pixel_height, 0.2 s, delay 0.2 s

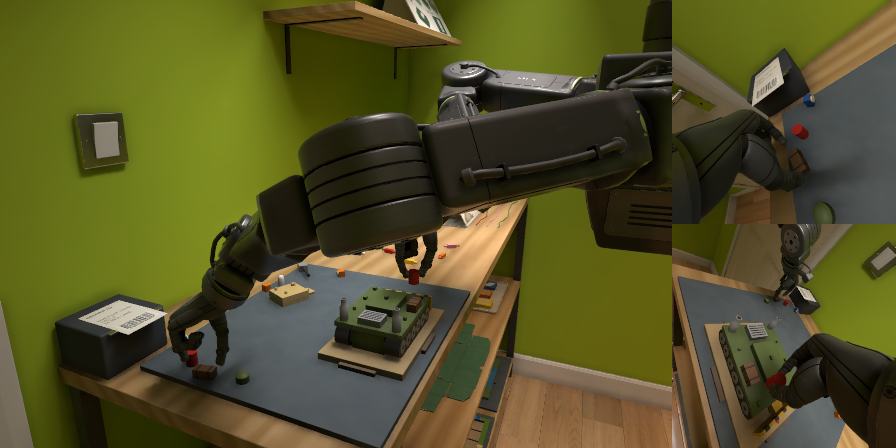R 126 293 744, 0 100 1, -100 1 -9, 6, tips 13 26 104, 13 51 105, 6 38 53, -8 36 47, -18 35 43. L -203 368 613, 0 100 0, 98 0 -20, 28, tips 13 -12 105, 13 -67 105, 5 -36 62, -8 -34 55, -18 -33 50. Base. Camera 411, 0 27 96, 100 2 0

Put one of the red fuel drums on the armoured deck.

R403300096499475501494t502514495i502486495m500500500r500500500l500499501 L201355043500500501501t500500500i500500500m500500499r500500499l500500500 B500500500
